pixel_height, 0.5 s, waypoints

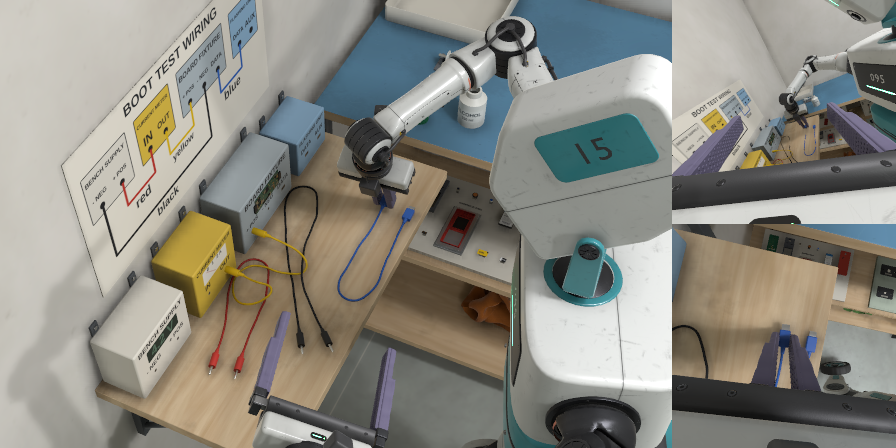R 72 1390 1272, 14 93 35, 93 0 -37, 16. L -16 1025 698, 17 7 98, 93 32 -19, 128. Camera 1427, -1 75 66, 100 1 0

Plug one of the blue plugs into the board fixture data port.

R367186066500462500485 L335342402
